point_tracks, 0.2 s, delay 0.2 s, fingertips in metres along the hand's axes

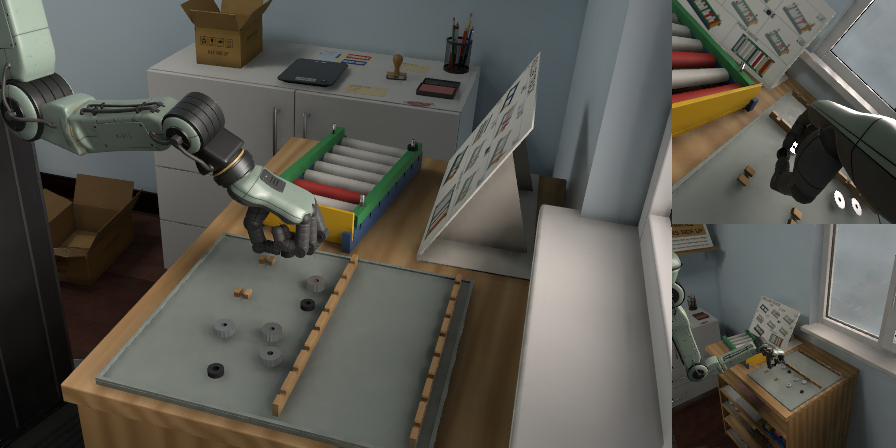R -74 51 1164, 2 87 49, 99 4 -11, 8, tips 22 35 128, 24 73 131, 8 52 87, -14 48 77. Base. Camera 668, 4 -87 -49
0: (284.0, 187.7, 1.104)
1: (279.3, 255.0, 1.165)
2: (296.7, 255.8, 1.162)
3 thumb: (0.022, 0.035, 0.128)
4 index: (0.024, 0.073, 0.131)
5 middle: (0.008, 0.052, 0.087)
6 ring: (-0.014, 0.048, 0.077)
base: (0.000, 0.000, 0.000)

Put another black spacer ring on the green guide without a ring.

0: (292.5, 138.0, 1.124)
1: (287.3, 206.7, 1.185)
2: (303.7, 207.4, 1.182)
3 thumb: (0.022, 0.036, 0.128)
4 index: (0.024, 0.071, 0.131)
